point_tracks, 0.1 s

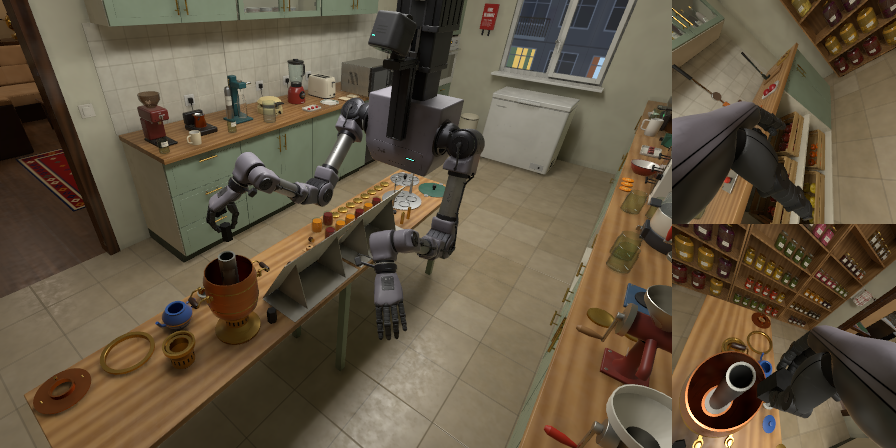R -365 9 1193, -3 83 56, -93 18 -31, 28, tips 15 24 124, 22 68 125, 5 67 125, -12 42 56, -28 40 51. L 139 278 1031, 14 92 38, 11 -39 91, 96, tips 15 12 123, 26 -105 124, 5 -106 125, -16 -106 122, -40 -102 103. Base. Camera 1117, 4 -83 -55
0: (218.7, 194.0, 1.126)
1: (231.7, 224.4, 1.201)
2: (216.7, 227.0, 1.186)
3: (0.015, 0.024, 0.124)
4: (0.022, 0.068, 0.125)
5: (0.005, 0.067, 0.125)
6: (-0.012, 0.042, 0.056)
7: (-0.028, 0.040, 0.051)
10: (379.9, 284.6, 0.986)
11: (383.5, 308.1, 1.084)
12: (383.9, 334.1, 0.978)
13: (0.015, 0.012, 0.123)
14: (0.026, -0.105, 0.124)
15: (0.005, -0.106, 0.125)
16: (-0.016, -0.106, 0.122)
17: (-0.040, -0.102, 0.103)
base: (0.000, 0.000, 0.000)

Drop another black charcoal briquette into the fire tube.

0: (217.2, 202.6, 1.104)
1: (227.9, 233.8, 1.175)
2: (217.3, 235.1, 1.167)
3: (0.017, 0.039, 0.121)
4: (0.021, 0.060, 0.123)
5: (0.005, 0.060, 0.123)
7: (-0.027, 0.040, 0.051)
10: (380.1, 284.6, 0.985)
11: (383.6, 308.0, 1.084)
12: (383.9, 334.2, 0.978)
